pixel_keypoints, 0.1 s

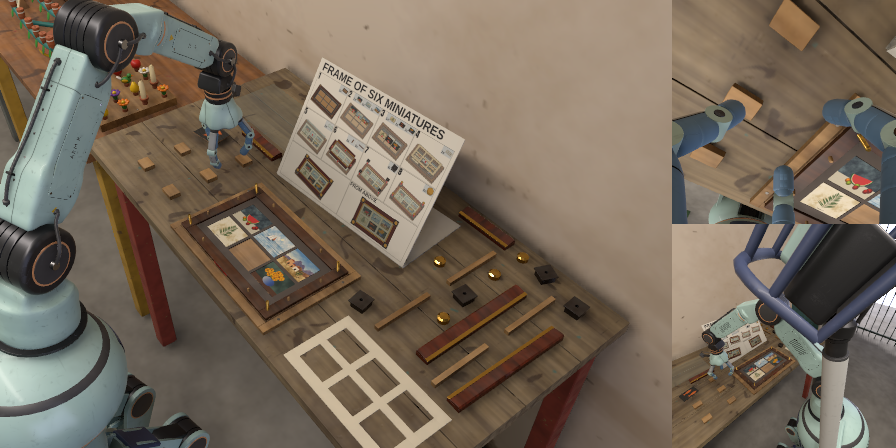R -259 -168 1609, -2 73 69, 69 51 -52, 67, tips 0 -42 146, 36 21 146, -37 21 146. Base. Camera 1075, 1 -72 -69

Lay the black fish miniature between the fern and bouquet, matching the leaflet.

R378307524371358524395384523t500499500i500500500m500500500 B500500500
